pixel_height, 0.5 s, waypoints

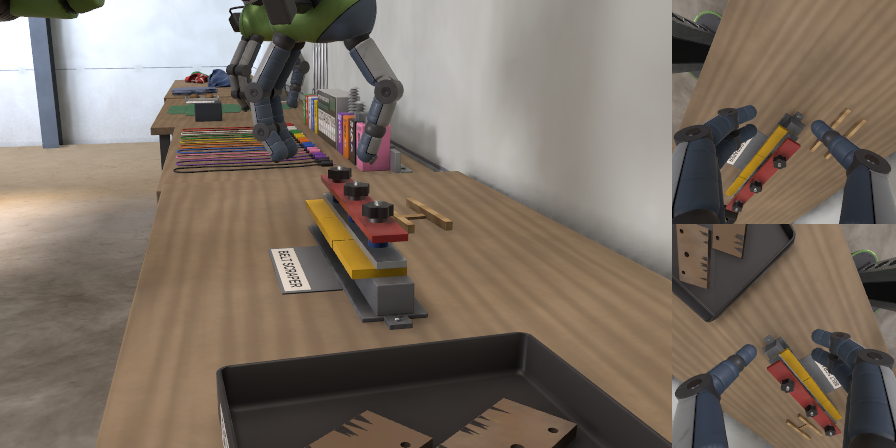R -11 89 620, 0 100 0, -94 0 33, 60, tips 0 -39 145, 12 38 146, -12 38 147. L -98 89 1092, 0 100 0, 76 0 65, 59, tips 0 39 146, 12 -38 146, -12 -37 147. Base. Camera 280, 0 25 97, 100 1 0

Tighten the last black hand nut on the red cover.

done
